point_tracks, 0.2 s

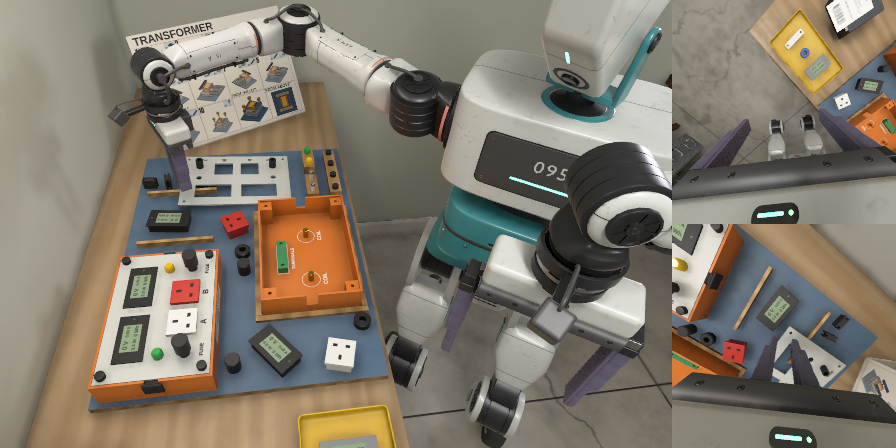R -336 -95 1003, -3 70 71, -56 -60 56, 25. L 197 159 521, -4 70 72, -89 -35 29, 128. Base. Camera 771, 4 -70 -72
0: (169.2, 133.3, 0.917)
1: (185.3, 185.1, 0.990)
2: (177.6, 173.8, 1.015)
10: (547.3, 302.5, 0.435)
11: (445.5, 335.6, 0.542)
12: (576.2, 392.6, 0.499)
base: (0.000, 0.000, 0.000)

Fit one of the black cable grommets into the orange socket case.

0: (155.7, 126.6, 0.931)
1: (171.0, 178.4, 1.004)
2: (166.9, 166.4, 1.031)
10: (547.2, 302.8, 0.435)
11: (445.5, 335.8, 0.542)
12: (576.2, 392.8, 0.499)
